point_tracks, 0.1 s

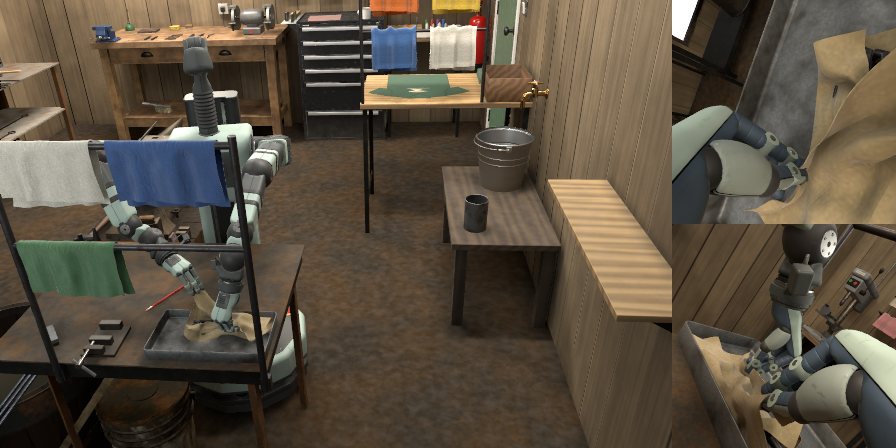R -379 177 1613, 53 82 20, 44 -7 -89, 0, tips 11 35 105, 17 42 105, 4 41 106, -11 38 103. L -283 273 1551, 20 71 68, 47 -67 57, 0, tips 13 -36 105, 18 -42 105, 5 -38 105, -10 -38 102. Base. Camera 1724, -4 -88 -47
0: (172.6, 251.6, 1.589)
1: (197.3, 286.7, 1.622)
2: (199.0, 286.9, 1.604)
3: (0.011, 0.035, 0.105)
4: (0.017, 0.042, 0.105)
5: (0.004, 0.041, 0.106)
6: (-0.011, 0.038, 0.103)
10: (213.5, 297.4, 1.469)
11: (230.8, 322.6, 1.556)
12: (226.5, 328.5, 1.545)
13: (0.013, -0.036, 0.105)
14: (0.018, -0.042, 0.105)
15: (0.005, -0.038, 0.105)
16: (-0.010, -0.038, 0.102)
base: (0.000, 0.000, 0.000)

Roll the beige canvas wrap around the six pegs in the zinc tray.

0: (172.6, 251.5, 1.589)
1: (197.3, 286.6, 1.622)
2: (199.0, 286.9, 1.604)
3: (0.016, 0.066, 0.089)
4: (0.016, 0.025, 0.097)
5: (0.004, 0.031, 0.100)
10: (214.5, 295.5, 1.470)
11: (231.3, 321.4, 1.556)
12: (227.0, 327.2, 1.545)
13: (0.016, -0.065, 0.089)
14: (0.016, -0.025, 0.097)
15: (0.004, -0.030, 0.100)
